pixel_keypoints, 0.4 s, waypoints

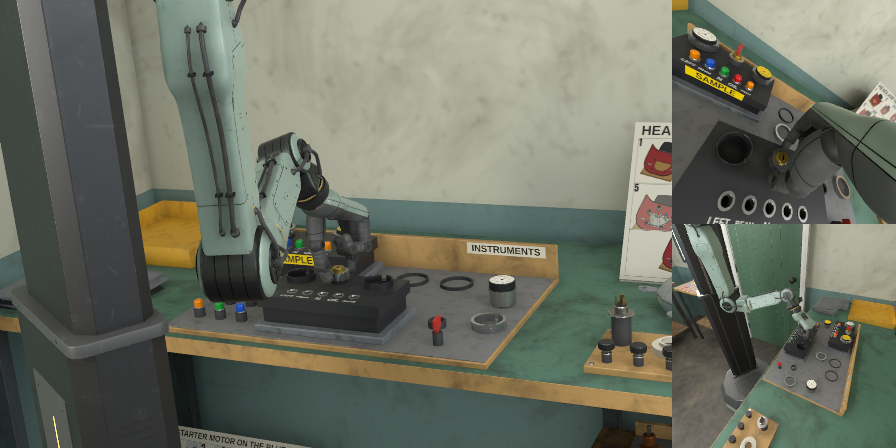R 5 78 1961, 10 95 28, 66 -27 70, 25, tips 19 25 148, 20 86 150, 8 52 89, -13 48 79. Base. Camera 747, -9 -95 -29

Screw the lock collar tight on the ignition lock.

R496467500500570498505558503t500500500i500500500m500500500r500500499 B500500500
